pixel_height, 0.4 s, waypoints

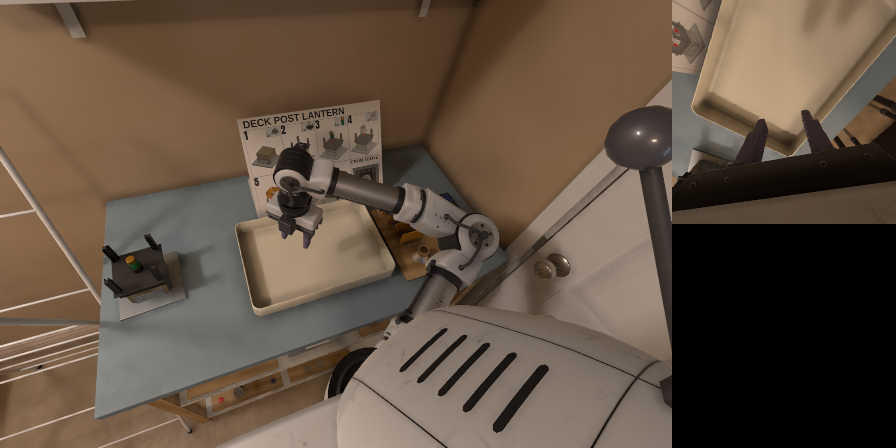R -42 633 424, 0 100 1, 91 0 -42, 48. Base. Camera 789, 7 80 60, 100 -9 0

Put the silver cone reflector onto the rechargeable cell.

R357236139500500500500 B500500500
